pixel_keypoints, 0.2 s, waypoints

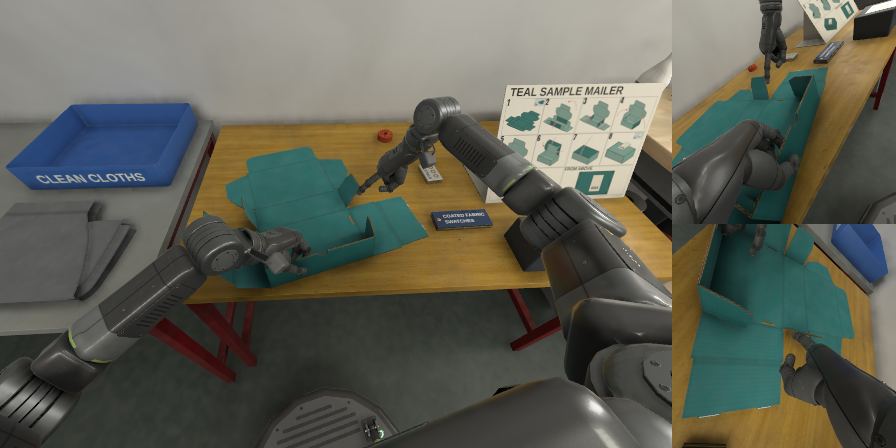R 161 -88 733, 30 60 75, -94 3 35, 0, tips 32 82 90, 33 143 97, 5 40 64, -9 37 59, -21 37 55. L -84 96 608, 22 69 70, -46 70 -55, 0, tips 31 -46 119, 24 -57 121, -1 -29 90, -12 -105 122, -28 -103 103. Base. Head -17 48. Camera 573, 2 -63 -78

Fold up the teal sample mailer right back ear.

R541398492554454482548455485t500500501i498508490m500500501r500500500l500500500 L443512512459572508464562509t491474485i497514493m500500500r500500500l500500500 B500500500 E501500
